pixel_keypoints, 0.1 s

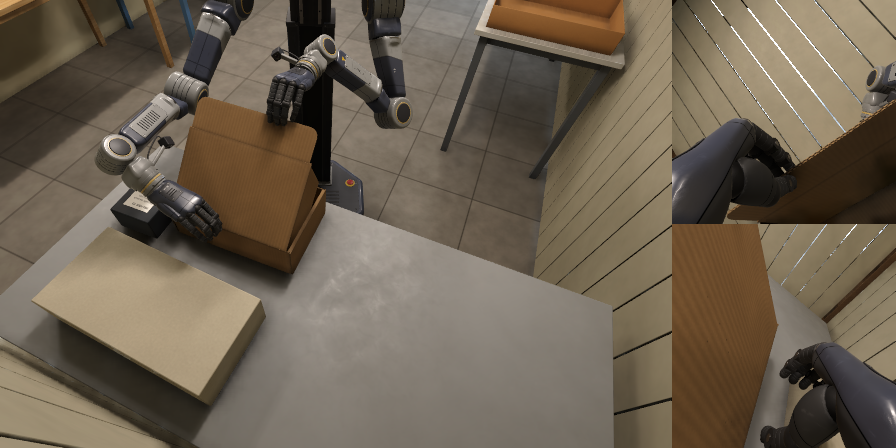R -315 3 889, 20 66 72, 88 20 -43, 60, tips 15 9 124, 21 85 125, 4 85 125, -12 84 121, -27 87 110. L -142 -245 864, -31 95 10, 22 -3 97, 0, tips 15 -40 125, 21 -53 125, 3 -53 125, -12 -53 122, -28 -50 108. Base. Camera 1642, 4 -59 -81

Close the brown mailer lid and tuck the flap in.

R347454514359502514386513512t500500500i500500500m500500500r500500500 L454266500440343500437340500t501483494i500504499m501510494r500504498l500500500 B500500500
